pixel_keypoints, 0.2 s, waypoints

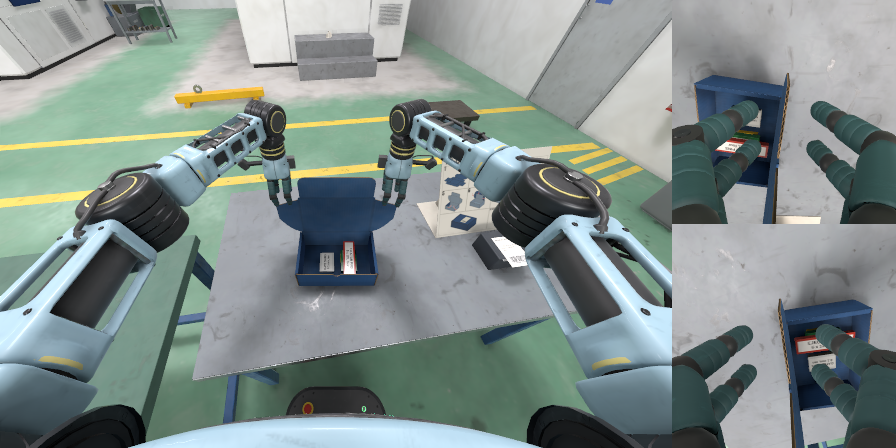R 162 -87 656, 0 66 75, -14 74 -65, 48, tips 19 -32 131, 19 33 131, -19 32 131, -19 -32 131. L -155 -85 657, -1 66 75, -15 -75 65, 40, tips 19 28 131, 19 -28 131, -19 -28 131, -19 28 131. Base. Head 0 50. Camera 705, 0 -64 -77

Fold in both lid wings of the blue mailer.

R562403507553447501553466510t500502500i500497500m500498500r500502500 L439405507446449501447466510t500498500i500502500m500502500r500498500 B500500500
